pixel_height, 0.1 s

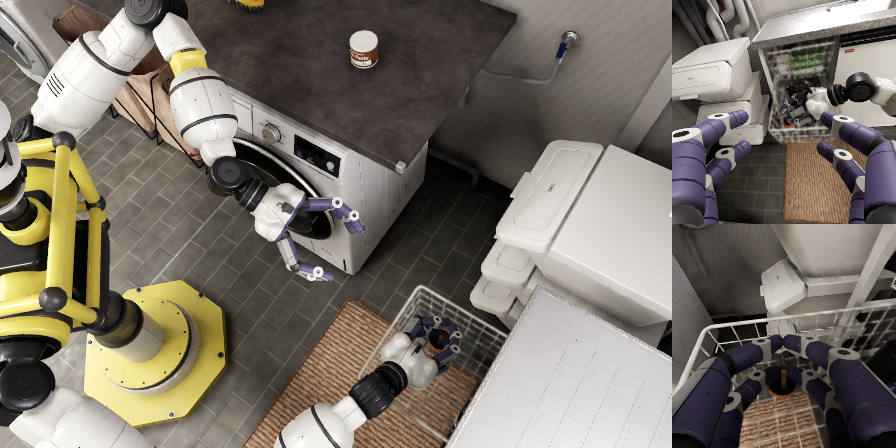R 186 1509 453, 63 49 60, 70 -1 -72, 0, tips 29 -12 234, 29 11 234, -29 15 235, -29 -16 235. L -94 1228 590, 78 50 -38, -53 19 -83, 119, tips 29 73 234, 29 -72 235, -29 -72 235, -29 73 235. Camera 1644, -7 88 48, 100 8 0

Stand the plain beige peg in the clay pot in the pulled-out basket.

R443332122499501501500t500501500i500498499m500494498r500505498 L338249415500500500501t500500500i500500500m500500500r500500500
